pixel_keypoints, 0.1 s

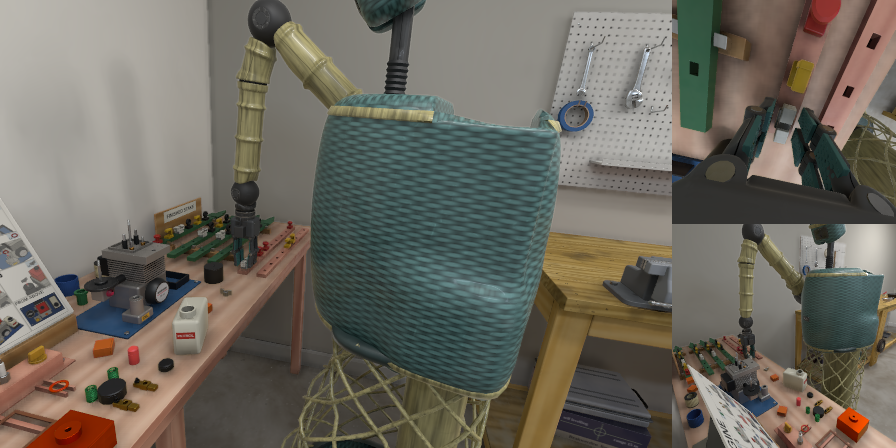R -303 119 1194, -7 95 30, 98 13 -17, 34. Base. Camera 529, 7 -95 -29

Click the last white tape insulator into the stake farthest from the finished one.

R409501500406551498413552502 B500500500
